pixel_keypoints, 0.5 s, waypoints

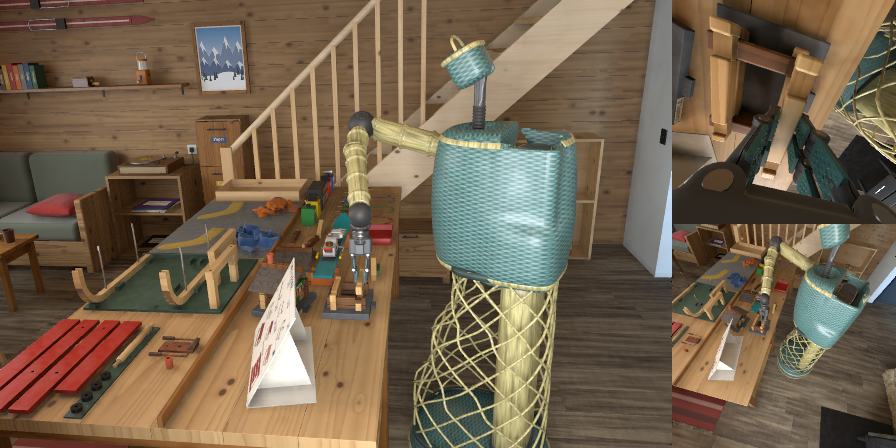R 91 193 2001, 2 99 15, 99 0 -14, 21. Base. Camera 951, -4 -95 -32

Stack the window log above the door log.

R523532502519580501527581502 B500500500
